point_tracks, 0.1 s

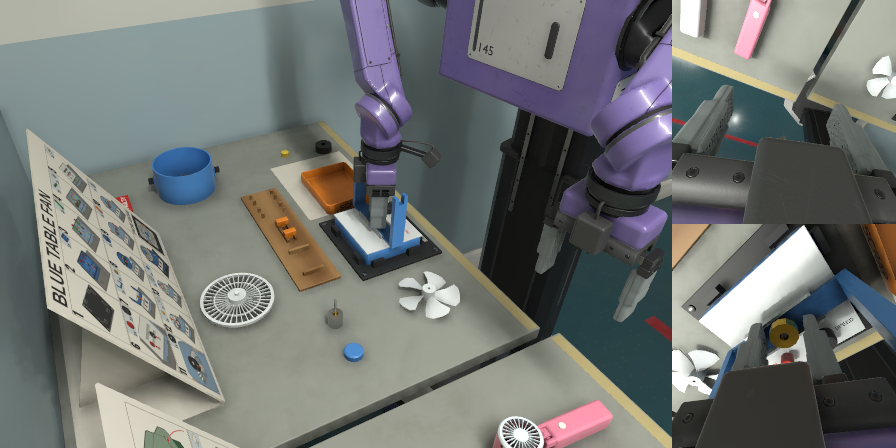R 76 -19 1017, 0 79 61, 1 -61 79, 38. L 299 72 662, 0 79 61, -63 -47 61, 94. Base. Camera 668, 0 -79 -61
0: (379.6, 156.8, 0.943)
1: (377.1, 222.4, 0.994)
2: (375.6, 203.7, 1.039)
10: (614.0, 201.2, 0.589)
11: (542.1, 258.2, 0.697)
12: (628.6, 309.4, 0.627)
base: (0.000, 0.000, 0.000)

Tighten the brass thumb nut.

0: (379.7, 156.9, 0.943)
1: (385.5, 221.1, 0.997)
2: (367.5, 205.2, 1.036)
10: (613.3, 201.0, 0.589)
11: (541.7, 258.1, 0.697)
12: (628.1, 309.2, 0.627)
